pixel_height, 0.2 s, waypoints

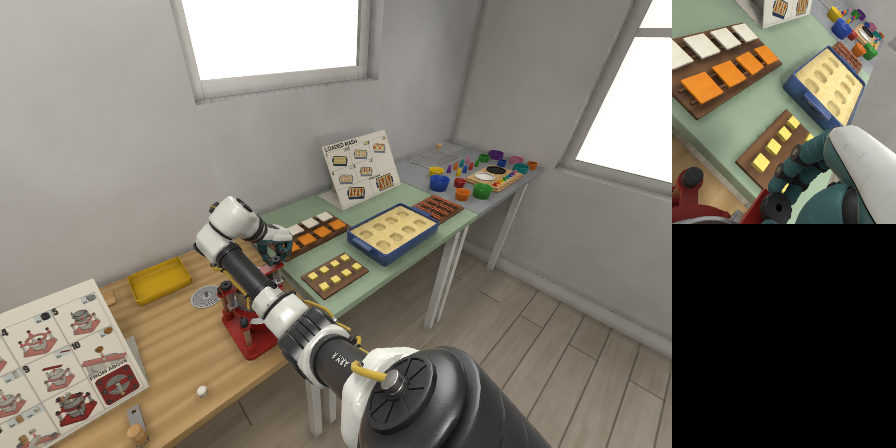R -166 528 613, 0 100 0, 61 0 79, 20, tips 16 28 125, 24 64 125, 6 63 125, -10 40 59, -21 40 54. Base. Camera 746, 0 56 83, 100 0 0

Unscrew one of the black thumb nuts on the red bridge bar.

R275257219500441500485t499514496i499493498m500495498r500501498l500501498 B500500500
